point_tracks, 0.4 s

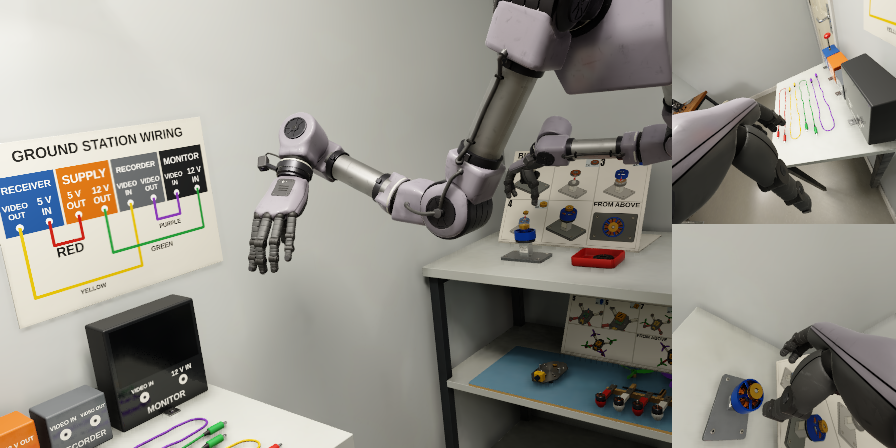R 513 -74 1786, 15 90 41, -48 -29 83, 70, tips 15 5 125, 25 91 126, 5 89 125, -11 40 66, -27 38 59. L -107 55 1139, 3 97 23, 39 -23 89, 96, tips 15 12 123, 26 -105 124, 5 -106 125, -16 -106 122, -40 -102 103. Base. Camera 516, -12 -97 -19
0: (520.3, 154.7, 1.737)
1: (534.1, 200.3, 1.749)
2: (510.4, 191.9, 1.823)
3: (0.015, 0.005, 0.125)
4: (0.025, 0.091, 0.126)
5: (0.005, 0.089, 0.125)
6: (-0.011, 0.040, 0.066)
7: (-0.027, 0.038, 0.059)
10: (269.8, 187.1, 1.112)
11: (288.8, 246.0, 1.191)
12: (257.3, 264.0, 1.088)
13: (0.015, 0.012, 0.123)
14: (0.026, -0.105, 0.124)
15: (0.005, -0.106, 0.125)
16: (-0.016, -0.106, 0.122)
17: (-0.040, -0.102, 0.103)
base: (0.000, 0.000, 0.000)

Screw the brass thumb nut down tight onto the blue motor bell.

0: (523.5, 149.8, 1.655)
1: (536.1, 194.9, 1.696)
2: (511.7, 180.5, 1.762)
3: (0.015, 0.004, 0.124)
4: (0.025, 0.089, 0.126)
5: (0.005, 0.090, 0.125)
7: (-0.027, 0.037, 0.059)
10: (269.8, 187.0, 1.112)
11: (288.8, 246.1, 1.191)
12: (257.3, 263.9, 1.088)
